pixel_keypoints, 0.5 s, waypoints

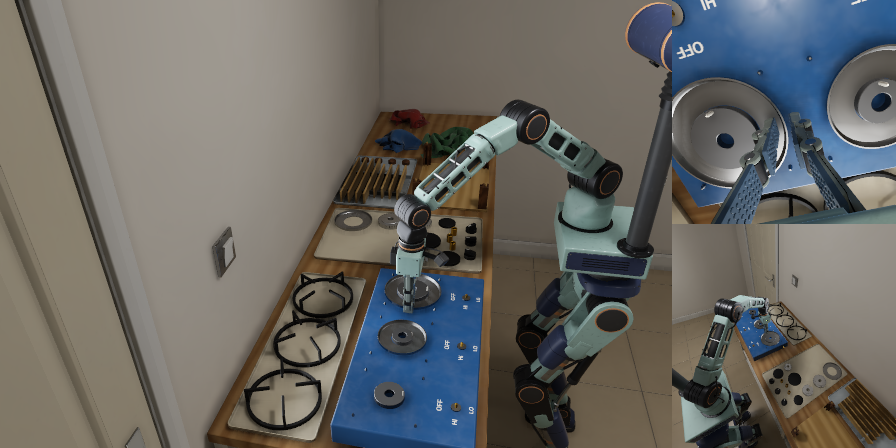R 194 208 1464, 4 85 53, -26 52 -81, 17. Base. Camera 1886, -5 -86 -51

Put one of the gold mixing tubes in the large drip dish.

R579528514579575518577593508 B500500500
